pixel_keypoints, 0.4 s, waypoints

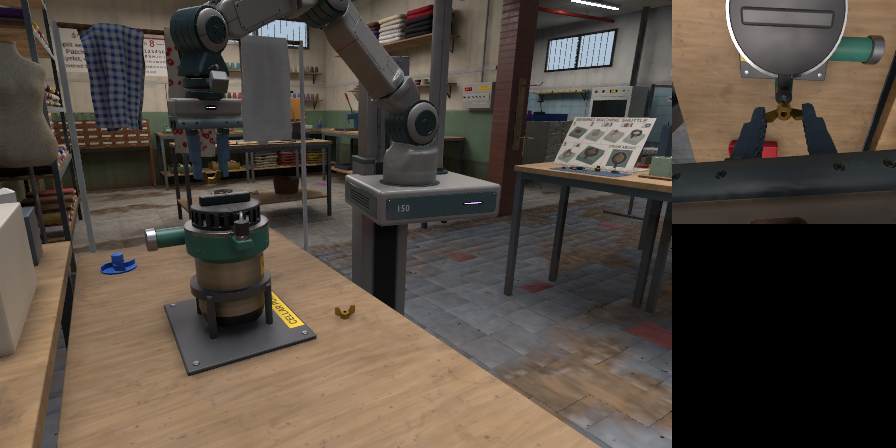R -218 -92 725, 0 96 27, -80 16 -57, 35. Base. Camera 355, -1 -96 -27

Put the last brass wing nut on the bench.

R407325623416419599405420637 B500500500
